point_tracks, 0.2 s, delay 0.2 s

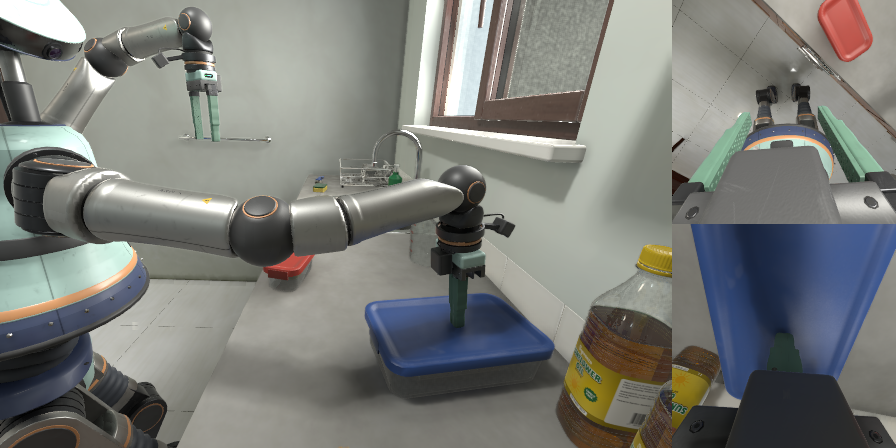R 208 162 533, 11 94 34, -18 -31 93, 0. L -310 -213 748, -3 95 33, 71 25 -66, 80. Camera 404, 3 -94 -33
0: (457.8, 254.1, 0.493)
1: (459.5, 320.9, 0.524)
2: (453.2, 313.9, 0.542)
10: (200.3, 79.5, 0.709)
11: (215.4, 135.5, 0.715)
12: (197.4, 133.1, 0.781)

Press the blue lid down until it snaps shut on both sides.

0: (456.0, 249.8, 0.490)
1: (456.8, 317.7, 0.520)
2: (450.5, 310.9, 0.539)
10: (202.1, 79.8, 0.709)
11: (217.0, 135.9, 0.715)
12: (198.9, 133.3, 0.781)
